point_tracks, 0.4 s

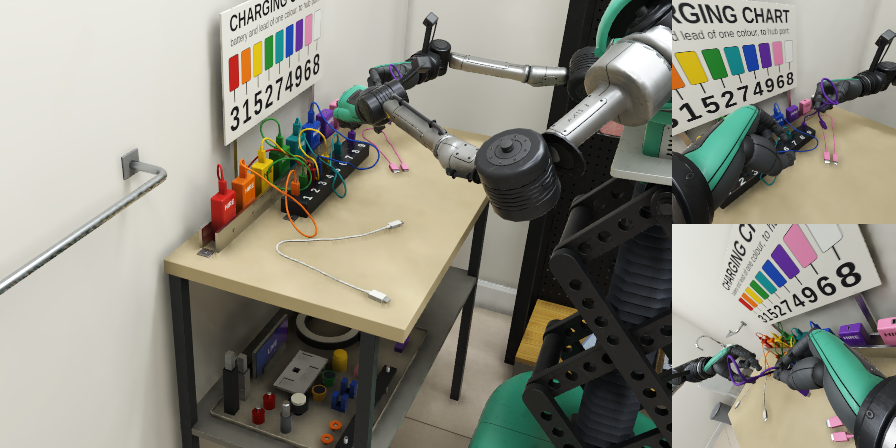R 96 -261 1619, -13 63 -77, -99 -5 12, 0, tips 17 40 125, 20 51 126, 6 45 63, -10 42 56, -22 41 51. L 67 -192 1520, 24 41 88, 66 60 -46, 8, tips 15 -31 124, 16 -64 125, 6 -43 73, -10 -40 66, -21 -39 59. Base. Camera 744, 4 -87 -50
0: (387.1, 65.7, 1.711)
1: (387.3, 94.3, 1.618)
2: (377.5, 93.9, 1.620)
3: (0.017, 0.040, 0.125)
4: (0.020, 0.051, 0.126)
5: (0.006, 0.045, 0.063)
6: (-0.010, 0.042, 0.056)
7: (-0.022, 0.041, 0.051)
10: (356.5, 87.0, 1.415)
11: (375.2, 126.2, 1.514)
12: (365.3, 118.3, 1.527)
13: (0.015, -0.031, 0.124)
14: (0.016, -0.064, 0.125)
15: (0.006, -0.043, 0.073)
16: (-0.010, -0.040, 0.066)
17: (-0.021, -0.039, 0.059)
base: (0.000, 0.000, 0.000)

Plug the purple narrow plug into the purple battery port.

0: (378.2, 69.5, 1.701)
1: (383.5, 98.6, 1.608)
2: (373.5, 98.6, 1.609)
3: (0.017, 0.056, 0.120)
4: (0.019, 0.037, 0.120)
6: (-0.011, 0.042, 0.056)
7: (-0.021, 0.041, 0.052)
10: (350.8, 92.3, 1.469)
11: (377.2, 125.8, 1.566)
12: (364.7, 121.4, 1.580)
13: (0.015, -0.029, 0.124)
14: (0.015, -0.064, 0.126)
15: (0.006, -0.044, 0.073)
17: (-0.021, -0.039, 0.060)
